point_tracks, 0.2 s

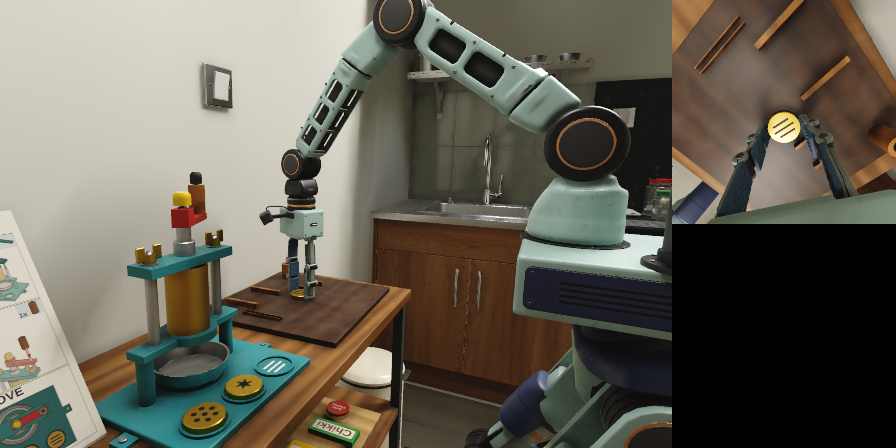R -80 144 939, -1 99 17, -63 -14 77, 50. Base. Camera 339, 1 -99 -17
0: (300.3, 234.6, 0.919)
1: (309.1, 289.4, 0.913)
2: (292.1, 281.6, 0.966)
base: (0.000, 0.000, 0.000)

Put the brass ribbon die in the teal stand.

0: (300.4, 234.6, 0.919)
1: (308.0, 288.8, 0.916)
2: (293.1, 282.1, 0.962)
